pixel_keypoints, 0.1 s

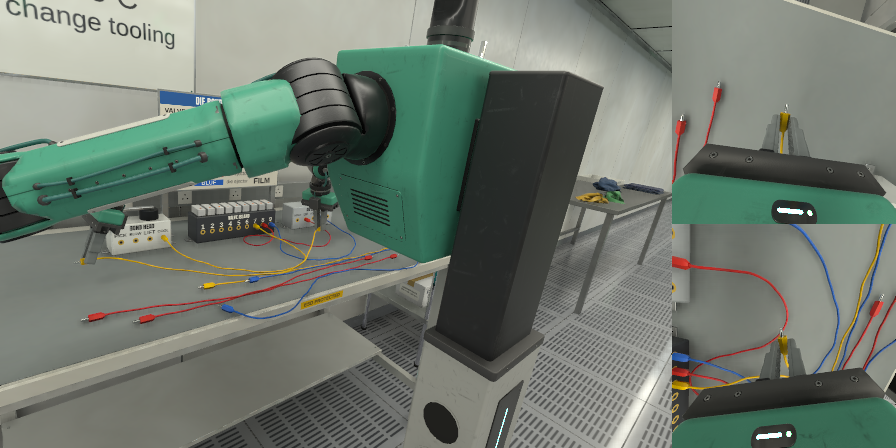R -53 7 1248, -2 90 43, 89 22 -40, 11. L -548 73 832, -34 94 4, -71 -28 65, 13. Base. Camera 457, 11 -95 -29

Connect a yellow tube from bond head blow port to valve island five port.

R470449507467497505472498512 L275468531258536536258541544 B500500500
